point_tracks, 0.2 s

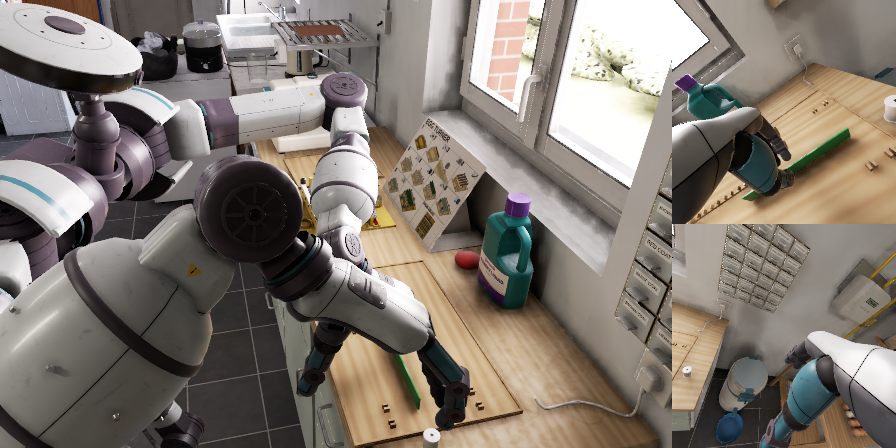R 41 174 571, -1 85 52, 99 10 -14, 119, tips 21 -14 152, 30 130 154, 6 130 155. L 117 241 1200, 0 85 53, -98 10 -16, 16, tips 22 -40 154, 30 -76 155, 6 -76 154. Base. Camera 922, 1 -85 -52
0: (380.9, 300.7, 0.508)
1: (308.9, 381.6, 0.580)
2: (442.4, 400.1, 0.562)
3: (0.021, -0.014, 0.152)
4: (0.030, 0.130, 0.154)
5: (0.006, 0.130, 0.155)
10: (391.9, 290.1, 1.137)
11: (380.9, 334.4, 1.197)
12: (396.8, 332.3, 1.203)
13: (0.022, -0.040, 0.154)
14: (0.030, -0.076, 0.155)
15: (0.006, -0.076, 0.154)
base: (0.000, 0.000, 0.000)

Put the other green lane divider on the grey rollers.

0: (380.2, 298.4, 0.508)
1: (308.5, 379.7, 0.581)
2: (441.9, 397.9, 0.562)
3: (0.021, -0.013, 0.152)
10: (392.0, 292.6, 1.139)
11: (380.9, 337.3, 1.198)
12: (396.8, 335.2, 1.204)
15: (0.006, -0.077, 0.154)
